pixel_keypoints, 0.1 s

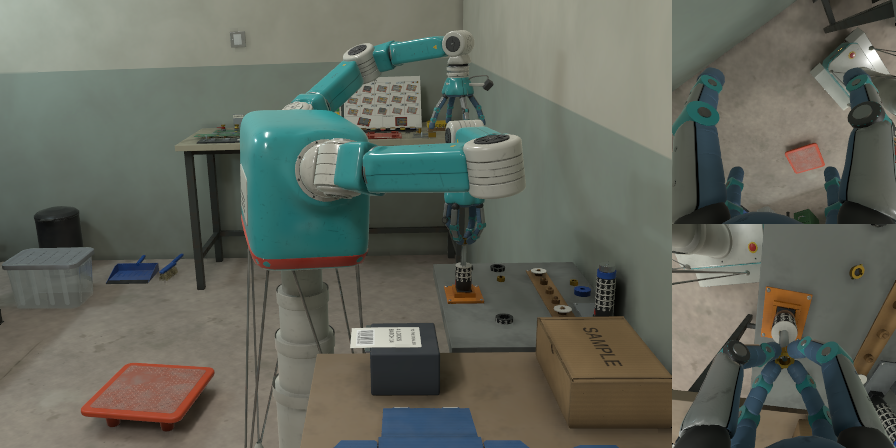R 269 29 1505, 3 96 27, 78 14 -60, 13, tips 0 -13 122, 14 0 123, 0 14 123, -13 0 122. L 334 -276 1961, 4 96 27, 19 26 -95, 126, tips 0 73 123, 73 0 123, 0 -73 123, -73 0 123. Base. Camera 583, -4 -96 -28

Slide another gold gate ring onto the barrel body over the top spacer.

R627443501622524499630527504t500508496i488500494m500488494r511500494 B500500500
